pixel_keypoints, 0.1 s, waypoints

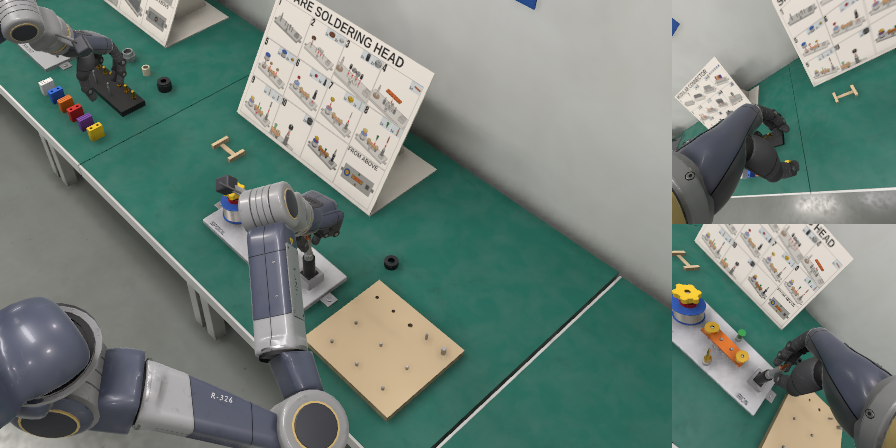R -46 27 1284, -1 62 78, 54 -66 53, 7, tips 14 35 124, 25 58 126, 6 56 125, -10 43 56, -22 42 51. L -438 -263 1453, 0 67 74, -53 63 -57, 48, tips 15 -15 124, 24 -78 125, 6 -78 125, -10 -40 66, -21 -39 60. Base. Camera 1097, 0 -67 -74

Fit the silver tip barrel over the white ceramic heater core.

R469443490462530486480497497t501488500i499514499m500515500r500499505l500498504 L254211500255308499283277501t500500500i501501500m499500500r500499500l500500500 B500500500
